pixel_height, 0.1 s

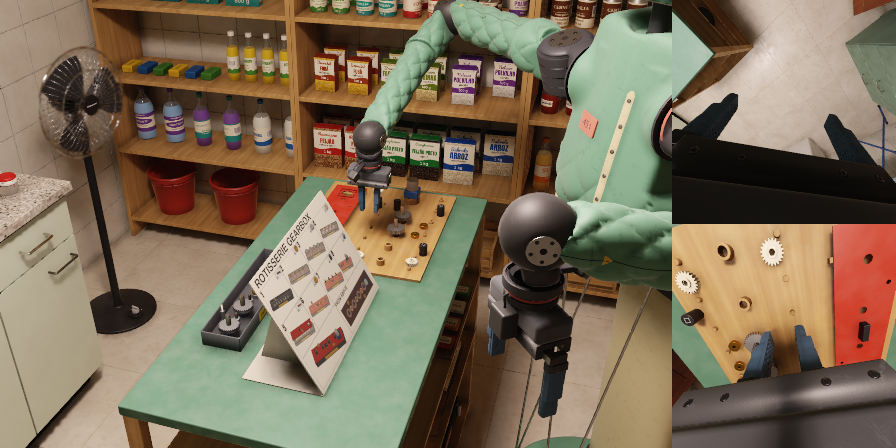R 66 1017 1843, -1 100 1, -95 -1 32, 28. L 215 648 731, 0 100 0, 33 0 -94, 110. Base. Camera 1135, -1 50 86, 100 3 0

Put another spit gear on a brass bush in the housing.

R386205111500500499500 L520373487500500500500 B500500500
